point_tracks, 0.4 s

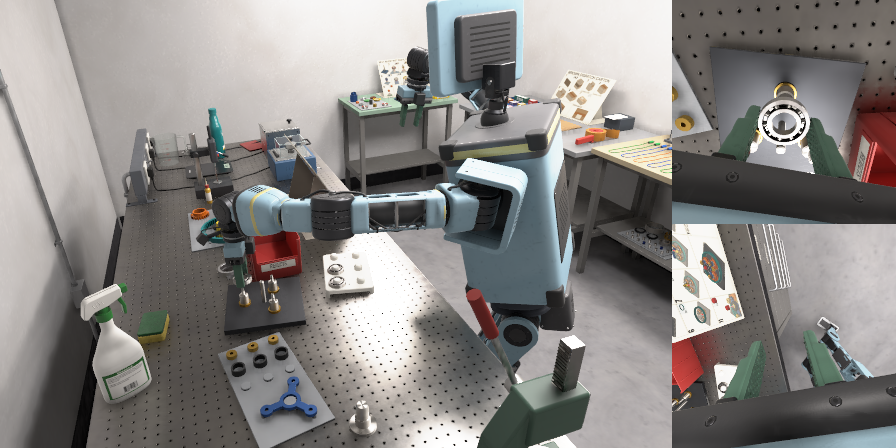R 248 -343 1655, -11 83 54, 95 -8 31, 41. L -255 143 1329, 5 89 45, -2 -45 89, 50. Base. Camera 833, -5 -89 -46
0: (415.2, 86.5, 1.590)
1: (400.1, 121.6, 1.645)
2: (416.4, 121.3, 1.665)
10: (234.7, 237.0, 1.275)
11: (243.0, 269.0, 1.361)
12: (239.0, 283.1, 1.298)
base: (0.000, 0.000, 0.000)

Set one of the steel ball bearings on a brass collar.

0: (415.5, 86.4, 1.590)
1: (400.3, 121.5, 1.645)
2: (416.6, 121.2, 1.664)
10: (233.4, 239.3, 1.279)
11: (241.0, 272.2, 1.360)
12: (237.6, 284.2, 1.306)
